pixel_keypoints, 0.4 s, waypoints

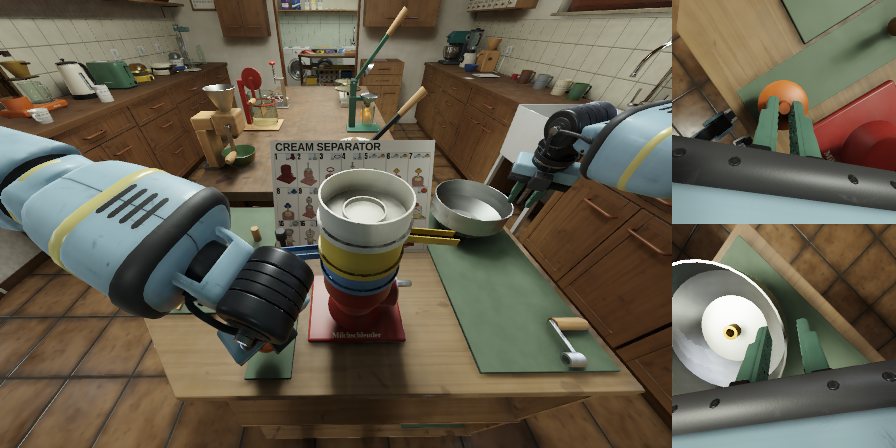R 480 -63 581, 15 58 80, 83 37 -42, 28. L -119 181 383, -26 54 80, 68 -48 55, 13. Base. Head 0 42. Camera 1287, 0 -74 -67

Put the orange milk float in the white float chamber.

R710407499672457499693466499 L379492003417561168395575178 B500500500
